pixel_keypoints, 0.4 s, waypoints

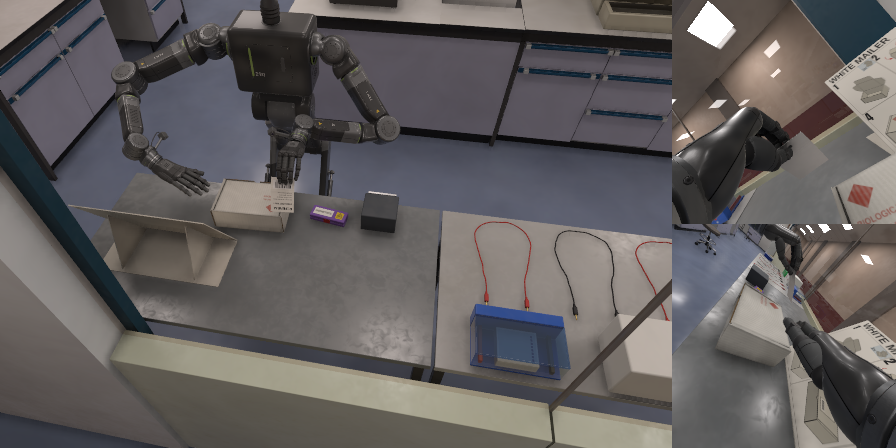R -511 -117 1598, 30 72 63, 86 9 -51, 29, tips 56 104 74, 27 143 97, 4 154 102, -18 145 97, -40 123 85. L -170 -140 1477, -12 99 1, 16 1 99, 0, tips 15 -43 124, 21 -55 125, 4 -53 125, -12 -51 121, -28 -52 109. Base. Camera 1236, -2 -65 -76

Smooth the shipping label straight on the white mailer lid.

R339411504351450506363451503t500500500i500500500m500500500r500500500l500499501 L422370513418424516417423516t501492498i499504499m500504498r499500500l500499500 B500500500
